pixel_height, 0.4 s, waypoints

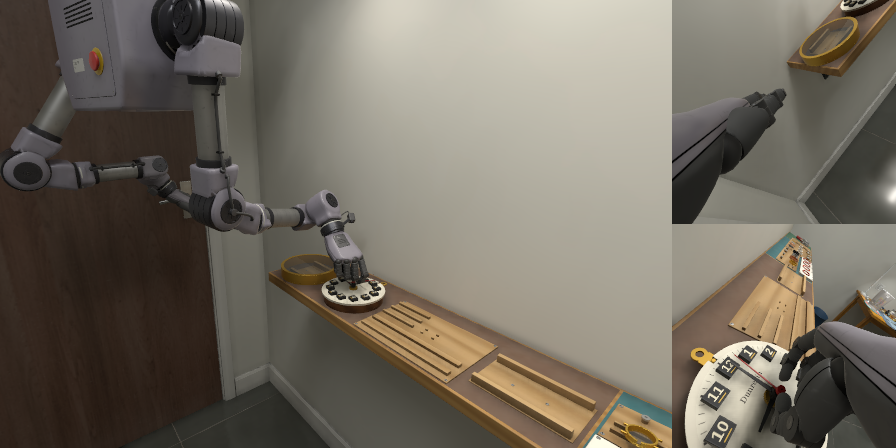R 45 421 905, 8 100 0, 49 -4 -87, 5, tips 15 32 108, 22 61 109, 5 44 71, -11 40 64, -27 38 57. L -481 358 1184, 0 100 0, -95 1 -32, 29, tips 56 -104 75, 30 -143 96, 5 -153 102, -20 -145 97, -44 -123 85. Base. Camera 466, 0 28 96, 100 0 0

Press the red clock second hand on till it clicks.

R352280048500500503501t500500501i500500500m500500503r500499502l500499502 L191228108500500500499t500500500i500500500m500500500r500500500l500500500 B500500500
